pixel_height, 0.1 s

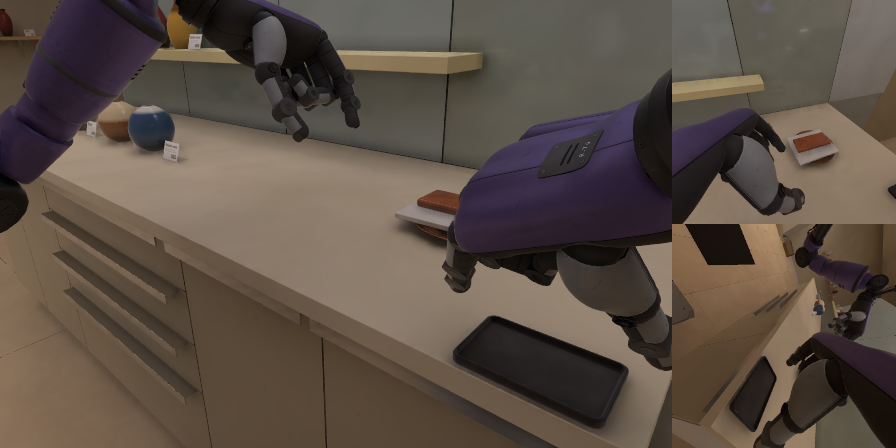R 204 261 396, 38 82 43, -75 0 67, 118, tips 26 -16 217, 27 179 218, 11 76 130, -17 70 116, -37 68 104. L -20 136 766, 40 84 -37, -68 0 -74, 62, tips 26 -21 217, 26 -143 219, 11 -76 130, -17 -71 115, -37 -68 104. Camera 334, -1 39 92, 100 2 0

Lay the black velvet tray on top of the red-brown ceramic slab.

R545315069499500500499i500500501m500500501r500501499l500500499 L324119197500500500499t501501500i500500500m500500500r500500500l500500500
